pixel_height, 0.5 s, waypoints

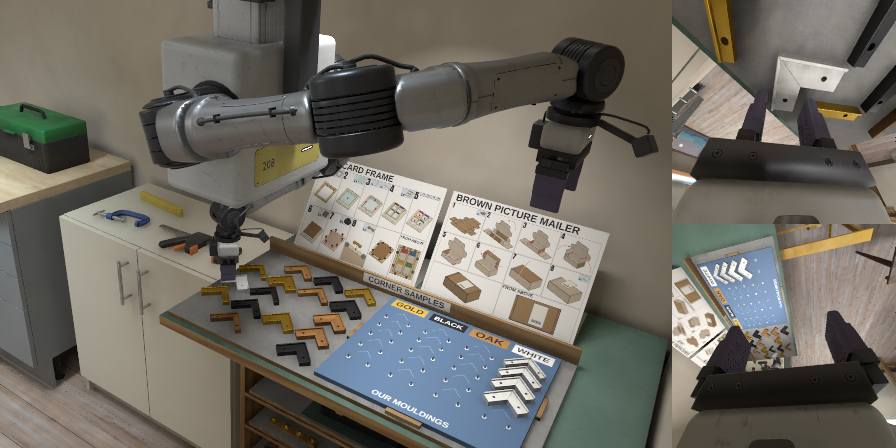R 338 313 816, 0 100 0, -53 0 -85, 94. L -237 853 1448, 0 100 0, 21 0 -98, 40. Base. Camera 902, 3 43 90, 100 -7 0

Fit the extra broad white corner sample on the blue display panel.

R554189589 L227277028500499500500
